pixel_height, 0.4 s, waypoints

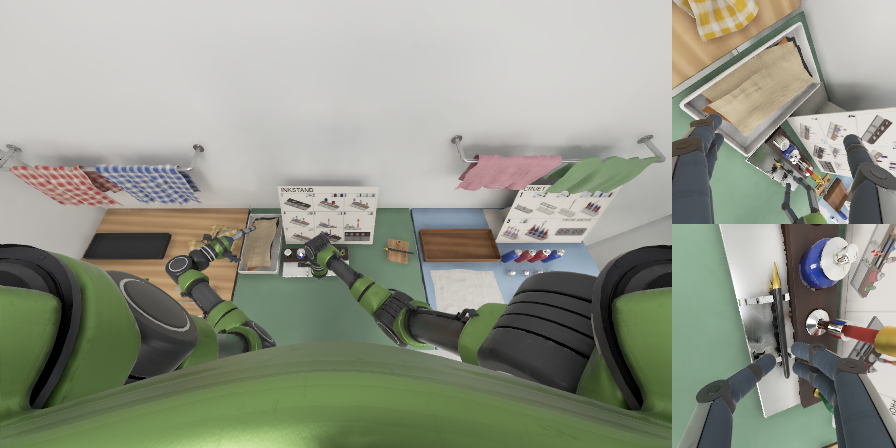R -63 958 288, -1 95 32, -1 -32 95, 17, tips 0 -17 146, 12 16 147, -12 16 147. L -367 832 340, 32 83 46, 53 -56 64, 126, tips 0 75 145, 12 -74 147, -12 -74 147. Base. Head 0 63. Camera 1019, 0 89 46, 100 0 0

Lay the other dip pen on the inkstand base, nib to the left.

R356262068494507500501t500500500i500500500m500499500 L243243187500500500500t500500500i500501500m500500500 B500500500
